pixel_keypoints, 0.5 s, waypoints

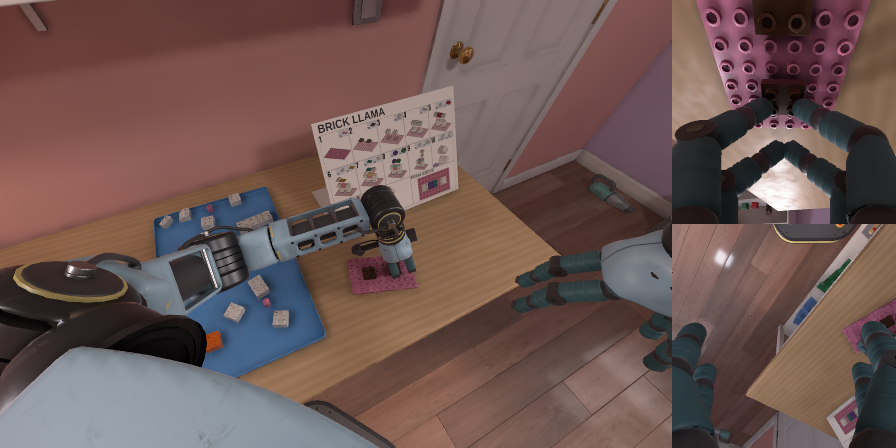R 288 107 327, 0 62 79, -88 -37 30, 112, tips 19 -66 131, 19 66 131, -19 66 131, -19 -66 131. L 159 96 692, 34 56 76, -12 -77 62, 13, tips 18 14 131, 19 -16 131, -19 -5 128, -19 6 128. Base. Camera 643, 0 -62 -79

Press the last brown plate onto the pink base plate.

R847557499817679499686599499i500500500m500500500 L556520504563553497566563509t500488495i500520491m500509496r500491496 B500500500
